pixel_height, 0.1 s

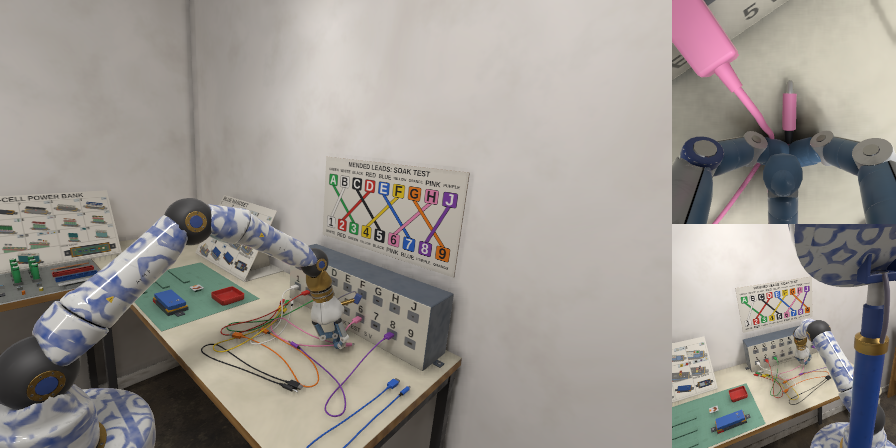R 32 557 860, 28 96 2, -28 11 -95, 7, tips 0 -4 134, 6 8 135, 18 -11 96. Base. Camera 561, 1 24 97, 100 -6 0

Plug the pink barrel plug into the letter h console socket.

R334345003500503501498t500510490i490491493m500500501 B500500500
